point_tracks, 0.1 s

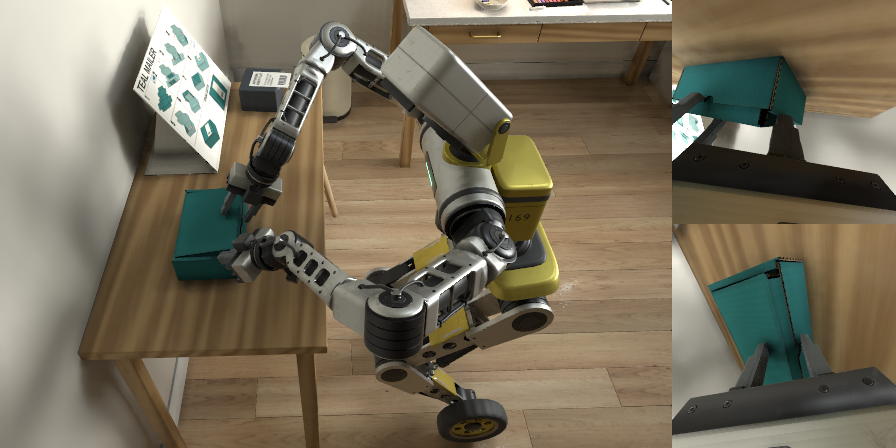R -223 -26 1251, -50 62 61, 87 30 40, 45. L -233 71 1165, -74 10 67, -45 65 -61, 0. Base. Camera 985, 0 -68 -73
0: (257.9, 175.9, 1.178)
1: (222.2, 207.1, 1.238)
2: (249.4, 216.0, 1.265)
10: (261.2, 253.0, 1.086)
11: (221.2, 260.2, 1.159)
12: (226.7, 253.6, 1.171)
base: (0.000, 0.000, 0.000)

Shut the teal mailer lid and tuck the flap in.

0: (257.4, 180.6, 1.187)
1: (223.7, 212.1, 1.250)
2: (250.8, 220.1, 1.274)
10: (261.2, 255.0, 1.091)
11: (222.0, 263.1, 1.165)
12: (227.5, 256.4, 1.178)
